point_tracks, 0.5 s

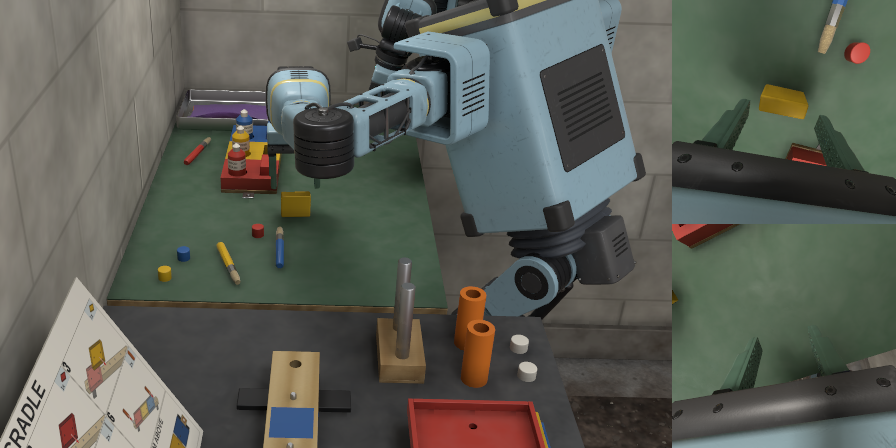R 77 -241 1917, -29 81 51, 15 -49 86, 54. L -82 -86 1769, -3 86 50, -100 2 -8, 76. Base. Camera 898, 3 -86 -50
0: (387.4, 63.7, 1.855)
1: (368.1, 119.7, 1.885)
2: (371.9, 106.6, 1.948)
10: (294.7, 126.0, 1.708)
11: (270.6, 180.9, 1.765)
12: (318.2, 180.3, 1.772)
base: (0.000, 0.000, 0.000)

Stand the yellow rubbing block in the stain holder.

10: (295.8, 139.5, 1.722)
11: (271.8, 193.4, 1.779)
12: (319.0, 193.1, 1.786)
